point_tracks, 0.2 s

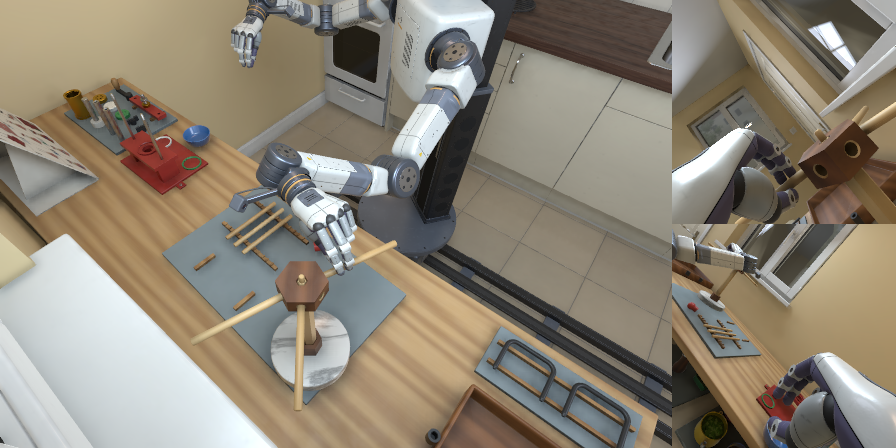R -275 -510 1223, -17 91 38, -20 35 -91, 20, tips 15 29 124, 24 64 126, 6 64 125, -10 40 66, -21 39 60. L 7 67 649, 46 88 13, -34 4 94, 10, tips 15 -34 125, 24 -59 126, 7 -59 126, -10 -43 56, -22 -41 51. Base. Camera 850, 0 -62 -78
0: (251.1, 19.6, 1.177)
1: (250.4, 61.9, 1.241)
2: (245.2, 61.5, 1.205)
3: (0.015, 0.029, 0.124)
4: (0.024, 0.064, 0.126)
5: (0.006, 0.064, 0.125)
6: (-0.010, 0.040, 0.066)
7: (-0.021, 0.039, 0.060)
10: (305.1, 199.8, 0.633)
11: (335.8, 262.6, 0.663)
12: (342.2, 263.6, 0.635)
13: (0.015, -0.034, 0.125)
14: (0.024, -0.059, 0.126)
15: (0.007, -0.059, 0.126)
16: (-0.010, -0.043, 0.056)
17: (-0.022, -0.041, 0.051)
base: (0.000, 0.000, 0.000)

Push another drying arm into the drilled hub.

3: (0.015, 0.028, 0.125)
6: (-0.010, 0.041, 0.065)
10: (305.0, 200.0, 0.633)
11: (334.8, 262.7, 0.668)
12: (343.2, 264.0, 0.630)
13: (0.015, -0.029, 0.125)
14: (0.024, -0.064, 0.126)
15: (0.007, -0.065, 0.126)
16: (-0.010, -0.042, 0.058)
17: (-0.021, -0.041, 0.052)
base: (0.000, 0.000, -0.001)
